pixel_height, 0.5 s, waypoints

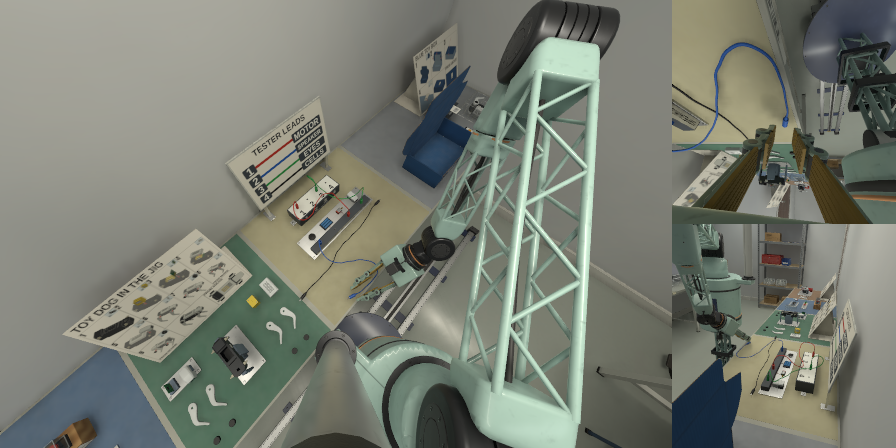R 91 882 112, -65 68 -34, 46 0 -89, 34. Base. Head 42 66. Camera 940, 0 91 40, 100 0 0

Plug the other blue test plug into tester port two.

R356292027500500499494 B500500500 E499499
